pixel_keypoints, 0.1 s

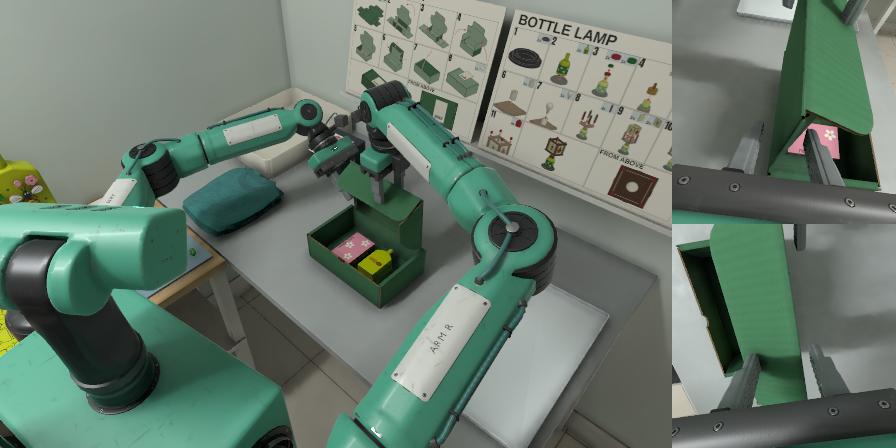R 112 -72 994, 11 69 72, 71 -56 43, 52. L 48 -81 1116, 57 82 -1, -73 50 -46, 43. Base. Camera 837, -5 -74 -67

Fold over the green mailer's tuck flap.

R550381502540463502563436502 L481371501498443502519424506 B500500500
